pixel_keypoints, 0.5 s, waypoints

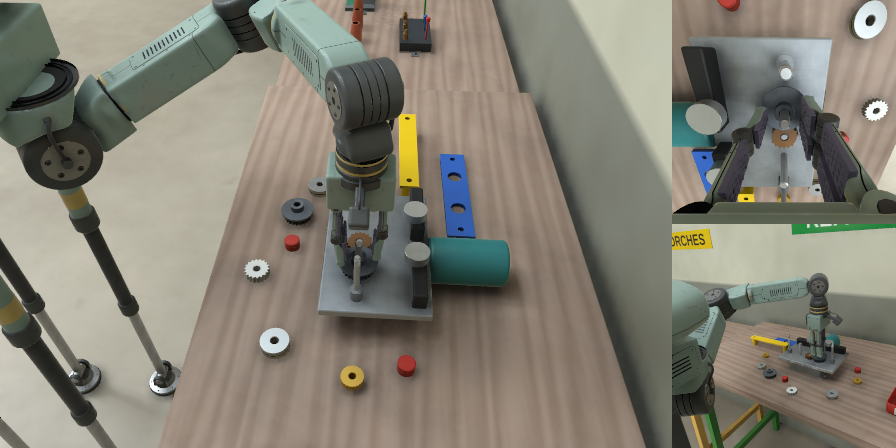R 33 32 765, 1 70 71, -100 -4 6, 36. Base. Camera 670, -1 -71 -71

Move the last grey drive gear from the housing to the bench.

R524444508536540508508538507 B500500500
